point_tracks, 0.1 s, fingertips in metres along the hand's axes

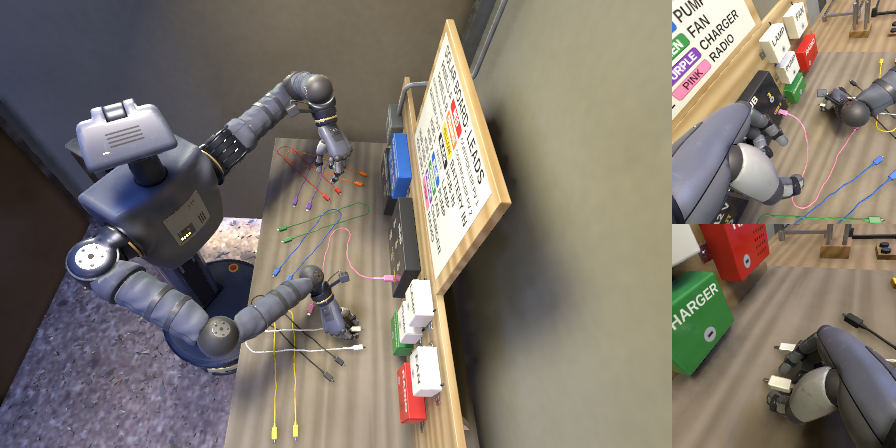R 60 323 1117, 62 44 65, -1 83 -56, 13, tips 16 28 124, 15 67 125, 6 43 74, -10 40 66, -22 39 59. L -26 -138 1002, -23 69 69, -70 -61 37, 24, tips 15 -20 125, 16 -74 126, 6 -44 74, -10 -41 66, -21 -39 60. Base. Camera 1116, 5 -56 -83
0: (330.0, 316.9, 1.039)
1: (354.3, 322.2, 1.126)
2: (354.5, 332.6, 1.108)
3 thumb: (0.016, 0.028, 0.124)
4 index: (0.015, 0.067, 0.125)
5 middle: (0.006, 0.043, 0.074)
6 ring: (-0.010, 0.040, 0.066)
7 little: (-0.022, 0.039, 0.059)
10: (335.8, 136.7, 0.920)
11: (320.3, 169.1, 1.011)
12: (331.3, 177.9, 0.994)
13 thumb: (0.015, -0.020, 0.125)
14 index: (0.016, -0.074, 0.126)
15 middle: (0.006, -0.044, 0.074)
16 ring: (-0.010, -0.041, 0.066)
17 little: (-0.021, -0.039, 0.060)
base: (0.000, 0.000, 0.000)

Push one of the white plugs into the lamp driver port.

0: (330.1, 317.3, 1.040)
1: (354.3, 323.4, 1.126)
2: (354.5, 332.1, 1.111)
3 thumb: (0.016, 0.030, 0.124)
4 index: (0.015, 0.065, 0.125)
5 middle: (0.006, 0.044, 0.074)
6 ring: (-0.010, 0.041, 0.066)
7 little: (-0.021, 0.039, 0.059)
10: (336.0, 136.6, 0.920)
11: (320.4, 169.1, 1.011)
12: (331.5, 177.9, 0.994)
13 thumb: (0.015, -0.019, 0.125)
16 ring: (-0.010, -0.041, 0.065)
